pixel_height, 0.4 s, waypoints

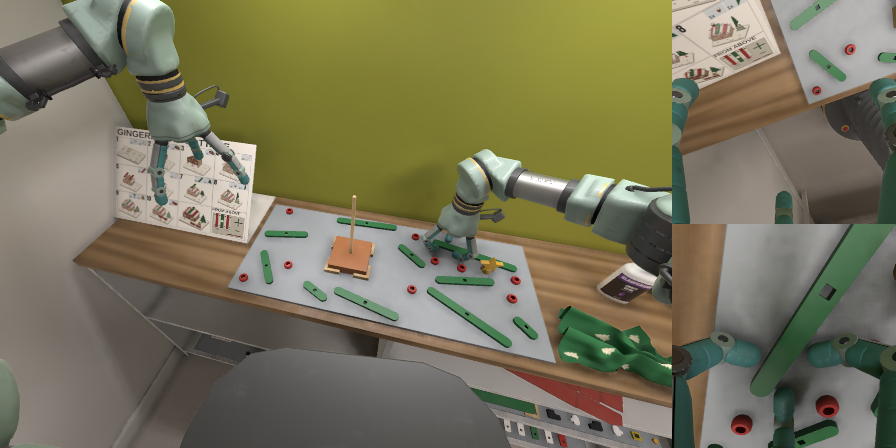R 284 558 444, 0 100 0, -44 0 -90, 41, tips 0 -29 133, 25 14 133, -24 14 133. L -257 314 430, 0 100 0, 99 0 -11, 142, tips 0 82 147, 71 -41 147, -71 -41 147. Base. Camera 567, 0 72 69, 100 0 0

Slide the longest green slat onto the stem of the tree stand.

R445249007500500499490t500506498i494497497m506497497 L201174253
